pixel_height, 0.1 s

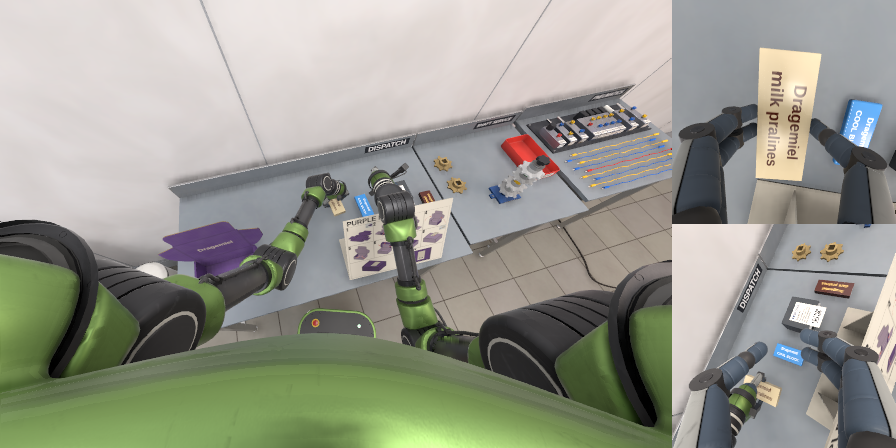R 175 622 469, 33 72 61, 66 29 -70, 36, tips 0 -27 145, 12 26 147, -12 26 147. L -8 872 550, -6 98 20, 93 -2 37, 51, tips 0 34 145, 12 -34 146, -12 -34 146. Base. Camera 962, 0 90 44, 100 0 0

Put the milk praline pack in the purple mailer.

R386180339500500500499t500500500i500500500m500499499 L322190129507494504485t500492499i500506499m500507499 B500500500
